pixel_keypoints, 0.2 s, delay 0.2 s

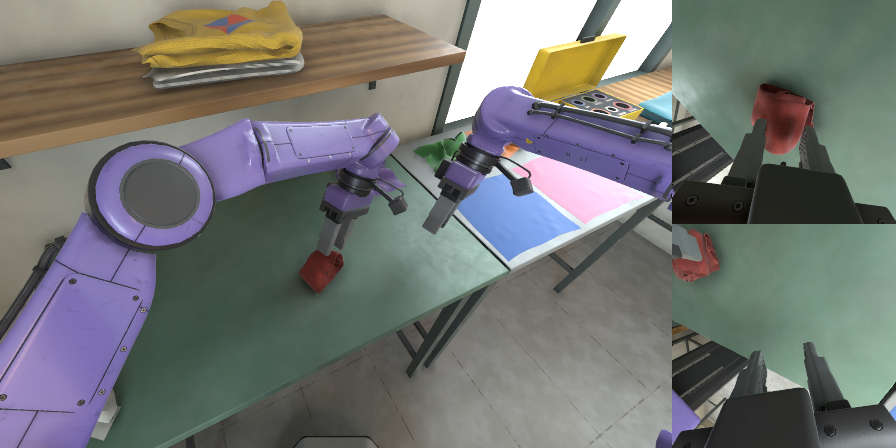R 195 -3 571, -34 80 49, 58 -23 78, 41. L -8 40 578, -31 85 43, 59 -18 79, 37. Base. Head 0 48. Camera 519, 0 -67 -74

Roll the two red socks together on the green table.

R633414500 L496454377495524432470543437 B500500500
